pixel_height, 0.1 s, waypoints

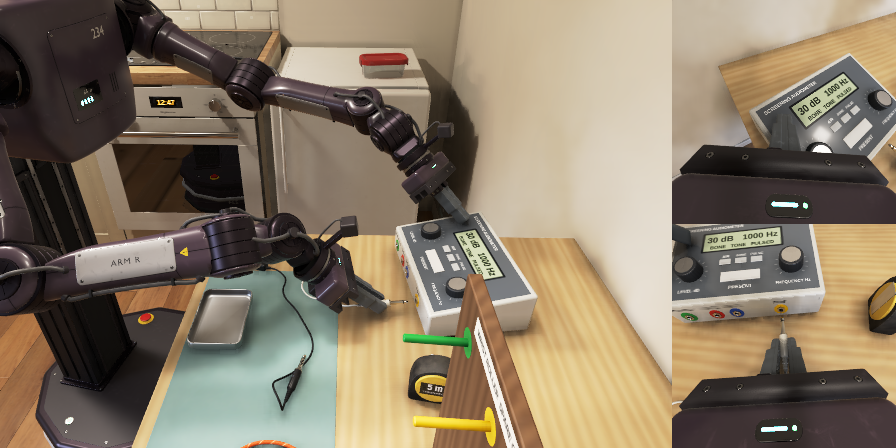R 69 554 588, 74 67 8, 11 0 -99, 11. L 240 497 763, 64 63 -44, -57 0 -82, 0. Camera 581, 0 56 83, 100 0 0

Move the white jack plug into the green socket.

R376301026501500500489 L459218077501501501501
